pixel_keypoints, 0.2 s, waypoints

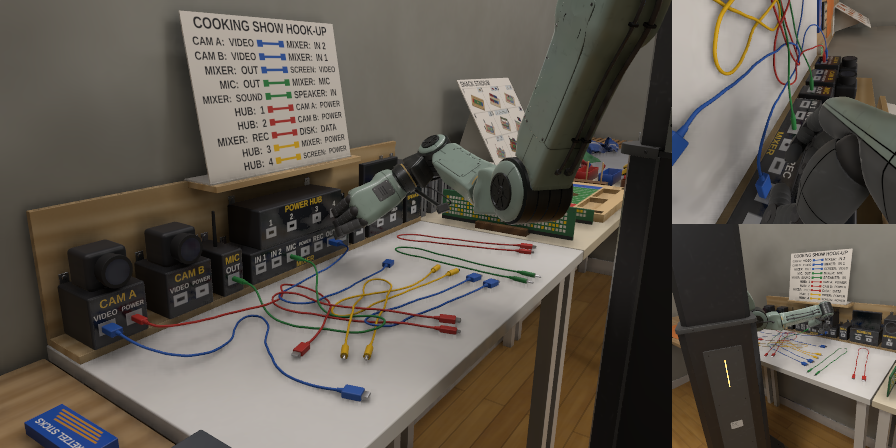R 20 17 1223, -56 49 67, -63 27 -73, 15, tips 23 32 128, 23 81 130, 8 52 89, -13 48 80. Base. Camera 426, -1 -96 -27

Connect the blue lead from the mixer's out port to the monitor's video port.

R539468495516507501503515499t500500500i500500500m500500499r500500500 B500500500
